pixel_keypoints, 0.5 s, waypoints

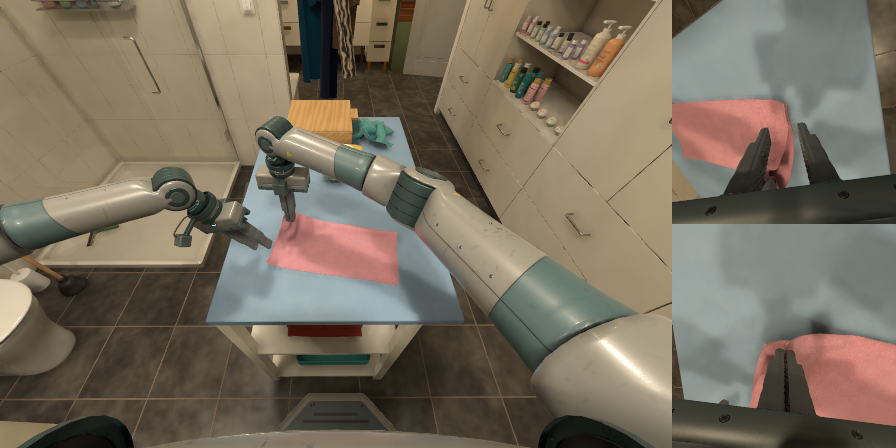R -135 -23 768, 0 66 75, 99 8 -6, 2. L -207 55 707, 43 48 76, -89 12 44, 38. Base. Head 0 50. Camera 638, 0 -64 -77

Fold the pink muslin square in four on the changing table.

R449436479449483482460484481 L374497542410529520422519498 B500500500 E499500
